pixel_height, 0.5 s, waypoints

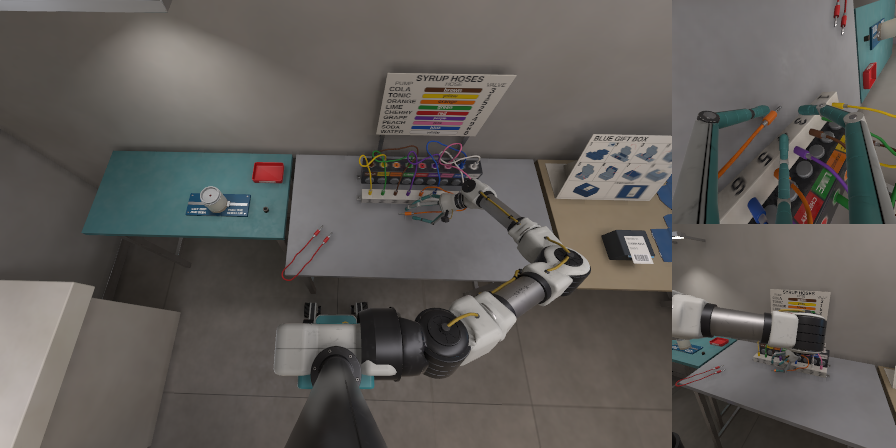R 319 1105 506, -65 74 16, -37 -49 79, 51, tips 0 -32 199, 27 16 199, -27 16 199. Base. Head 0 68. Camera 1169, -1 93 37, 100 1 0

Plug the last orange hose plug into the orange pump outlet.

R411210061500500500501i500500500m500500500 B500500500
